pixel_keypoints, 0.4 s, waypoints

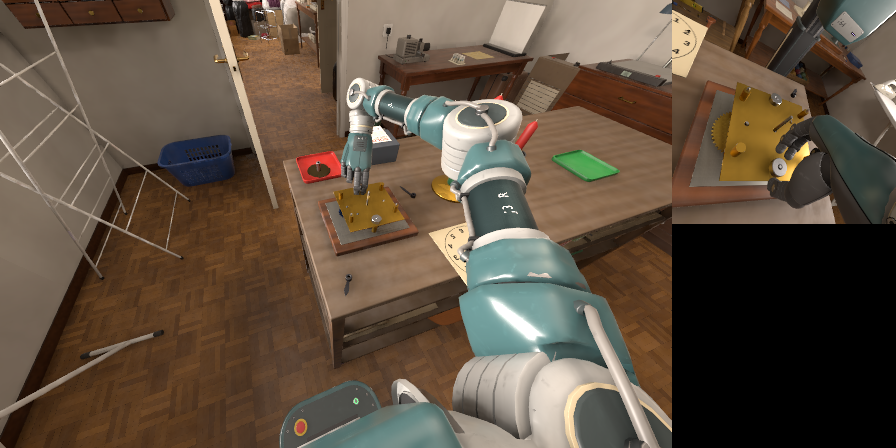R 70 -112 644, -1 64 77, -15 76 -63, 32, tips 15 23 125, 24 71 125, 6 70 125, -10 40 66, -21 39 60. Base. Head -20 50. Camera 1357, 0 -64 -77

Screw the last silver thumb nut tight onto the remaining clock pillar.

R527386506516435502531450506t499500499i500500500m500499500r500500500l499500500 B500500500
